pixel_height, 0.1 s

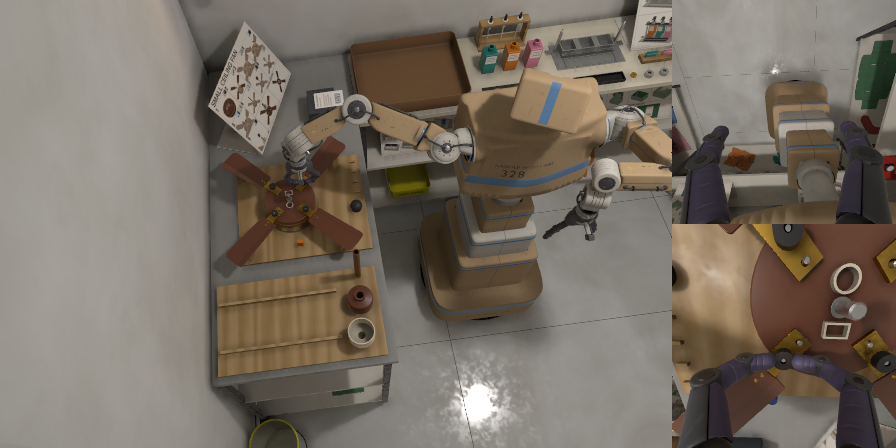R -228 1667 1022, 0 100 0, -99 0 -11, 16, tips 0 -17 130, 0 16 131. L 641 1602 763, 0 100 0, -99 0 -11, 126, tips 0 75 146, 0 -74 147. Base. Camera 1754, -6 89 45, 100 7 0

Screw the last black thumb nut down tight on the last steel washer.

R302181091499490500502t500498500i500502500 L569232152 B500500500
